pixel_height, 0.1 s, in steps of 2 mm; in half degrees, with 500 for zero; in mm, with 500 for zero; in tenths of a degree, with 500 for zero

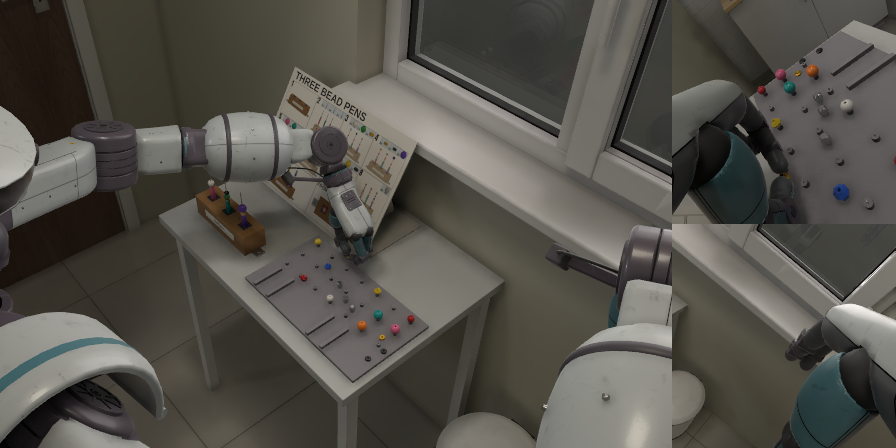R 347 649 506, -1 100 0, 64 1 77, 119, tips 21 -14 152, 30 130 154, 6 130 155. L 36 1063 1070, 3 100 -4, -59 5 81, 0, tips 24 -43 134, 27 -69 136, 9 -55 80. Base. Camera 1823, 0 67 74, 100 0 0

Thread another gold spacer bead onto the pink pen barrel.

R626343588500500500500 L333241392499490500500t501496498i501505498m500500500 B500500500
